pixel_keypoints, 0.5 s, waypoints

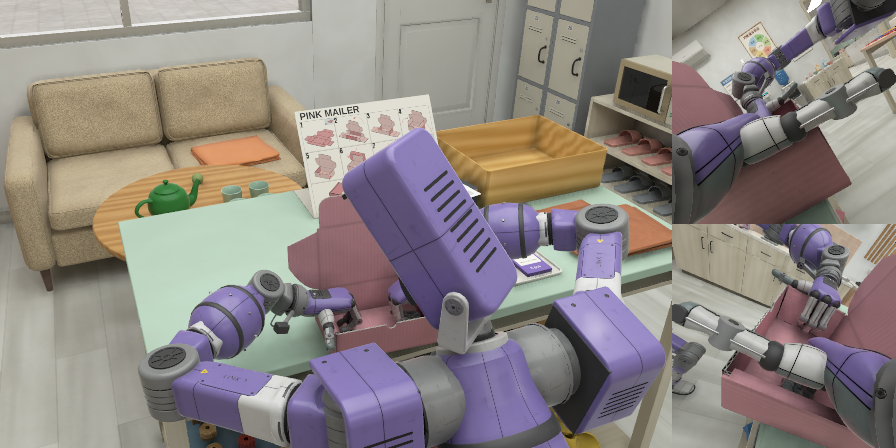R 159 225 1381, 10 93 35, -98 16 -14, 14, tips 122 1 31, 20 32 95, 3 28 94, -6 33 95. L 37 226 1340, 44 73 52, -85 53 -2, 14, tips 122 -4 26, 20 -32 94, 5 -33 111, -10 -34 97. Base. Camera 1679, -1 -88 -48

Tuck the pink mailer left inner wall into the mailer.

R569587505582661503564666502t500500500i500500500m499500501r496508508 L490610503508673504523658504t499504506i498504499m500500500r500500501 B500500500
